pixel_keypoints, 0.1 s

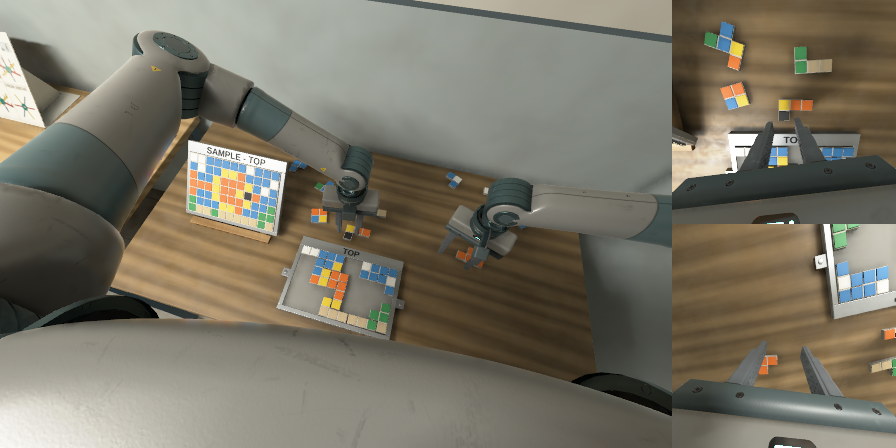R 313 85 737, 0 48 88, -80 -53 29, 63. L 35 12 791, 0 47 88, 99 11 -6, 38. Base. Head 9 62. Camera 770, 0 -47 -88

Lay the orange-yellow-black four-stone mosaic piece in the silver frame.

R661491530652538524625509528 L512475523521511519501504522 B500500500
